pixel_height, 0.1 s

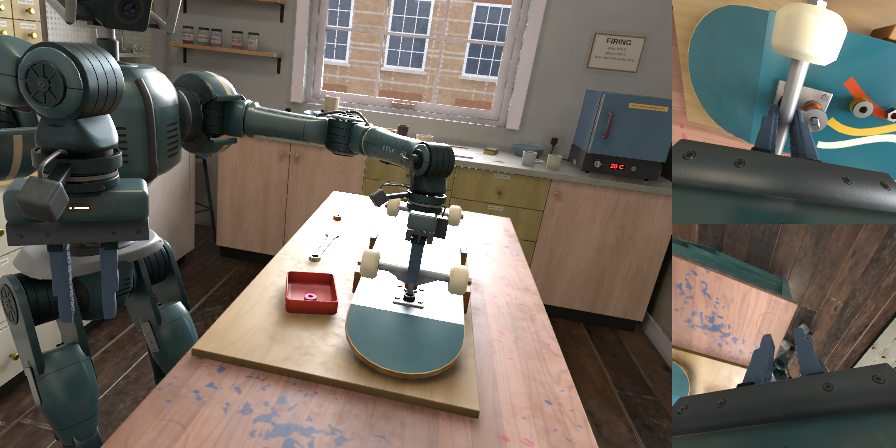R -215 254 432, 0 100 0, -93 0 -37, 26. L 178 370 838, -3 99 -10, 21 10 97, 15. Base. Camera 492, 3 32 95, 100 -10 0

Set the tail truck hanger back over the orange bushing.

R088304238 L411280107500500500485
